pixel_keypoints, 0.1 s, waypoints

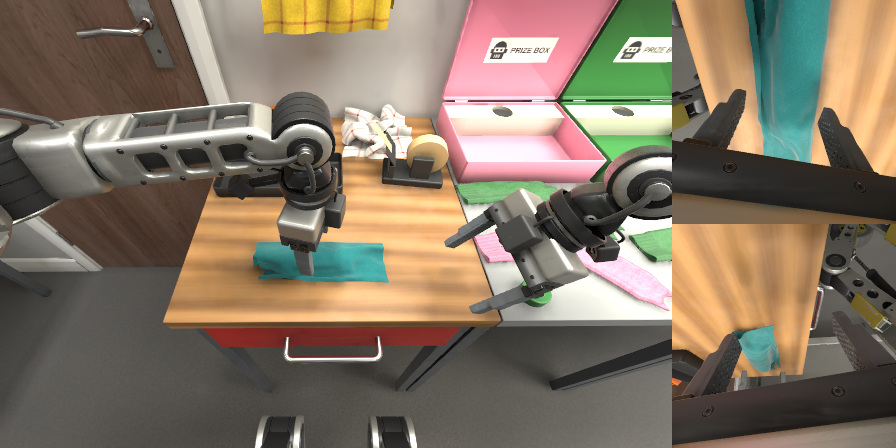R 186 68 421, -53 52 67, 14 83 -54, 90. L -34 35 468, 0 62 79, 25 -76 60, 72. Base. Head 0 52. Camera 1249, 0 -62 -79

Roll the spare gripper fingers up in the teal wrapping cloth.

R736507483631521487662630486 L479449514487494512479566510 B500500500 E500502
